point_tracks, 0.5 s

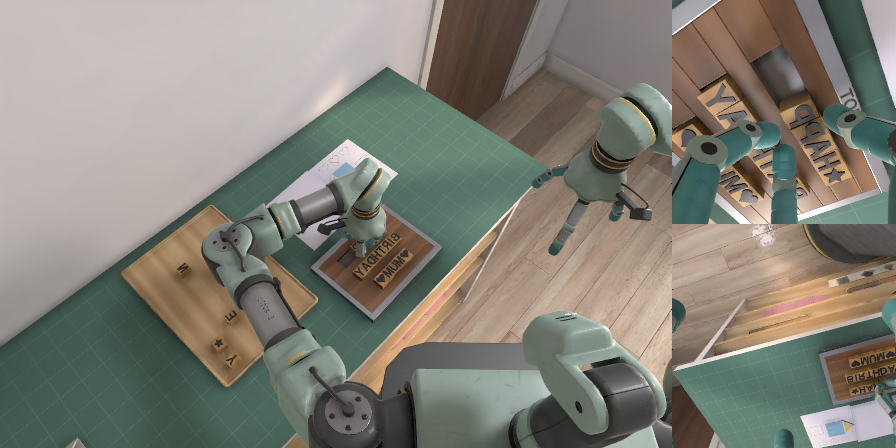R 416 -17 895, -1 54 84, -100 -2 0, 142, tips 0 -82 147, 71 41 147, -71 41 147. L 62 48 1149, 2 53 85, -74 -56 37, 26, tips 0 40 147, 10 -6 147, -10 -6 147. Base. Camera 1046, 1 -54 -84
0: (598.5, 170.8, 0.794)
1: (613.7, 214.0, 0.895)
2: (522.8, 212.6, 0.894)
3: (0.000, -0.082, 0.147)
4: (0.071, 0.041, 0.147)
5: (-0.071, 0.041, 0.147)
10: (363.7, 215.4, 1.047)
11: (354.6, 238.1, 1.157)
12: (370.1, 249.7, 1.140)
13: (0.000, 0.040, 0.147)
14: (0.010, -0.006, 0.147)
15: (-0.010, -0.006, 0.147)
base: (0.000, 0.000, 0.000)

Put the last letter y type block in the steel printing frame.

0: (598.5, 170.8, 0.794)
1: (613.7, 214.1, 0.894)
2: (522.7, 212.6, 0.894)
10: (364.1, 209.6, 1.028)
11: (354.8, 233.1, 1.138)
12: (370.5, 244.9, 1.121)
15: (-0.010, -0.005, 0.147)
